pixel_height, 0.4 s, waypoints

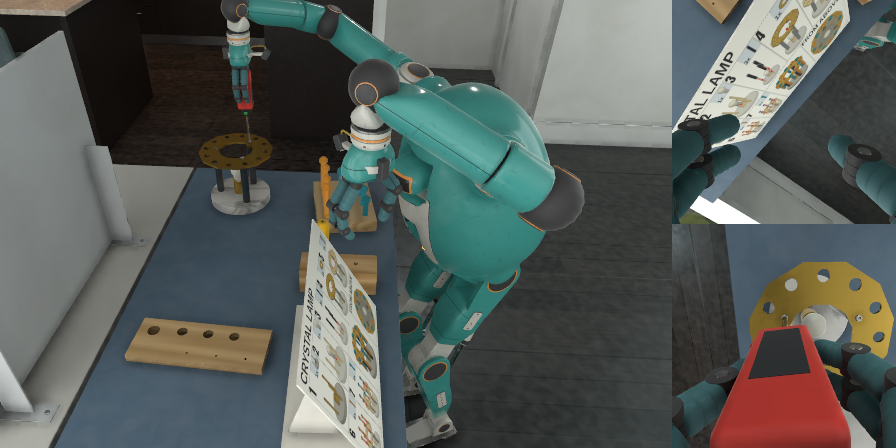R -249 607 1416, 1 100 1, -3 2 -100, 36, tips 0 -26 145, 12 26 146, -12 27 146. L 56 521 702, -1 100 0, 83 1 55, 60, tips 0 39 145, 12 -38 146, -12 -38 146. Base. Camera 933, 1 60 80, 100 -2 0

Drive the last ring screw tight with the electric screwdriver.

R244091330500497500486t500527489i500479493m500477493 L363219413500500500501t500500500i500499501m500499501 B500500500
